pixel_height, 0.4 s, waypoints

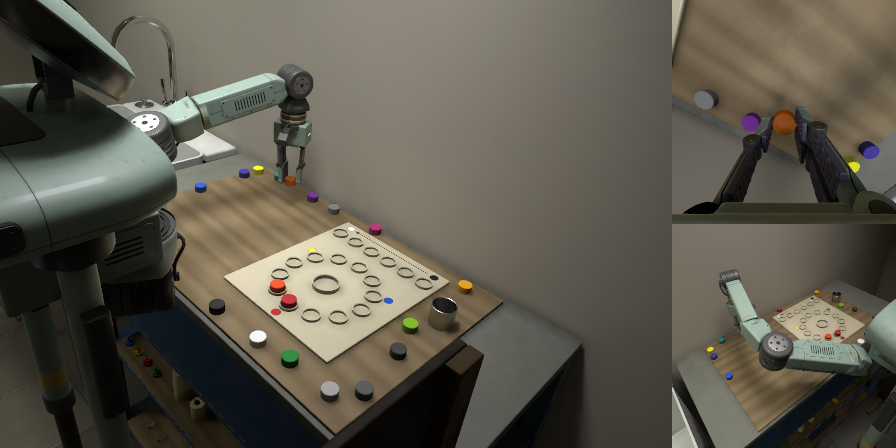R -64 597 1236, 1 100 1, -97 1 25, 28. Base. Camera 678, 5 51 86, 100 -9 0

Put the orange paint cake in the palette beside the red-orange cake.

R286200086499492500492
